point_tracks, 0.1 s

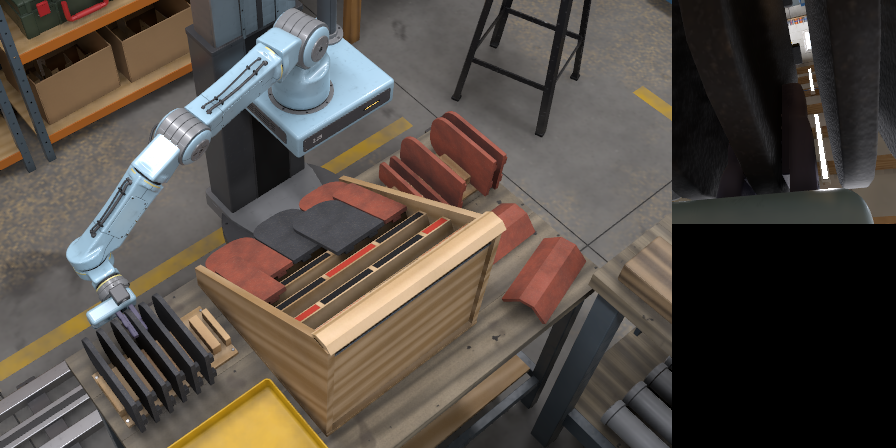R -411 218 1859, 60 77 -22, 78 -51 38, 11. Base. Camera 1723, 2 -59 -81
0: (108.0, 282.4, 1.886)
1: (133.0, 330.9, 1.854)
2: (145.6, 322.9, 1.865)
base: (0.000, 0.000, 0.000)

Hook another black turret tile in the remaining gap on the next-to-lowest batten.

0: (104.0, 271.9, 1.856)
1: (131.5, 319.4, 1.825)
2: (139.8, 314.2, 1.832)
